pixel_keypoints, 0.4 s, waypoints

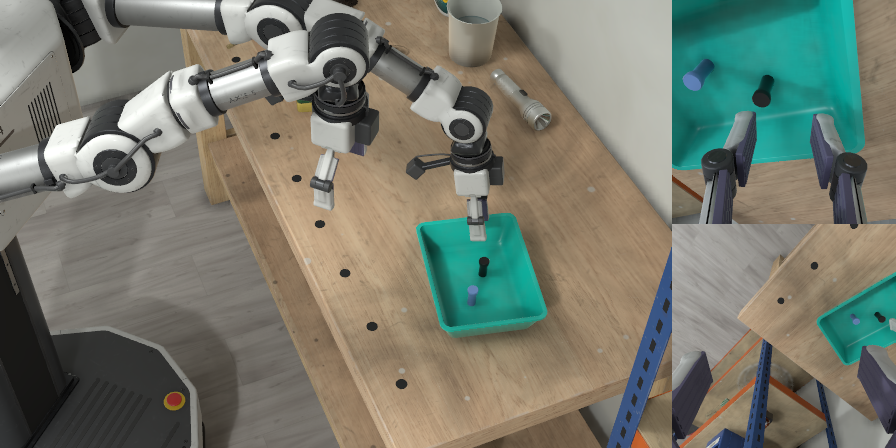R 7 -60 1481, 1 66 75, 40 -69 60, 96. L 235 -2 1839, 17 75 64, 19 -66 73, 38. Camera 2363, -2 -66 -75

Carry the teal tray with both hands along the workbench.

R505334503488476504524389503 L634361530625443523632468520
